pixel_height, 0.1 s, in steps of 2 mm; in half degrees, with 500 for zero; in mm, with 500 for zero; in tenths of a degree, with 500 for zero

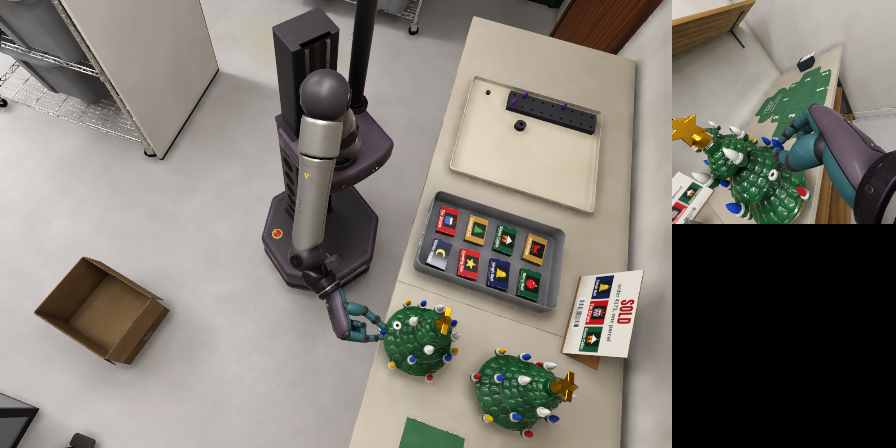R 142 922 155, 92 31 -23, -24 -1 -97, 2, tips 18 34 124, 16 57 126, 6 45 63, -10 43 56, -22 42 50. Base. Camera 1953, 4 91 41, 100 -5 0

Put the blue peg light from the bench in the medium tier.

R378330515500500500498t501514495i503486495m500500500r500499500l500500500 B500500500
